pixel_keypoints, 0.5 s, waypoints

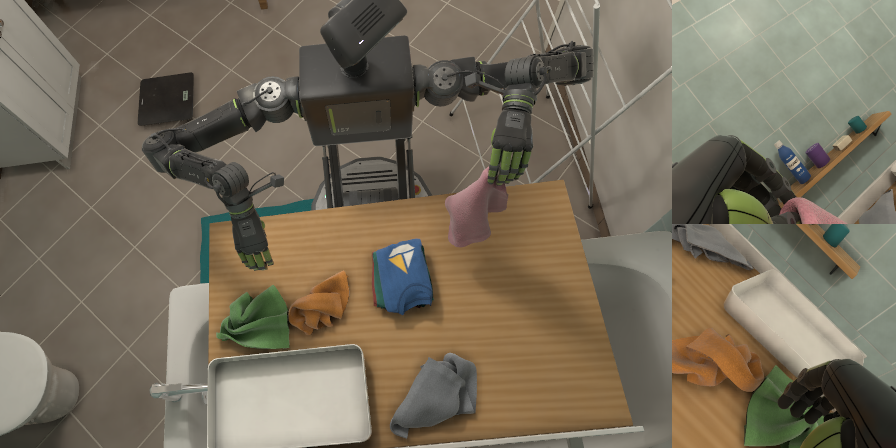R -178 63 1323, 11 38 92, 23 89 -40, 60, tips 15 9 124, 21 84 125, 4 84 125, -13 85 122, -28 87 109. L 331 -100 1097, -9 87 49, 28 -45 85, 0, tips 15 -41 124, 20 -58 125, 2 -52 128, -13 -48 122, -27 -49 110. Base. Camera 2248, -11 -37 -92

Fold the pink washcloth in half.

R417510500426512501433559499t500500500i500500500m500500500r500500500l500500500 L679344499664424499664429499t505465480i501518493m503516491r500500500l500500500 B500487500
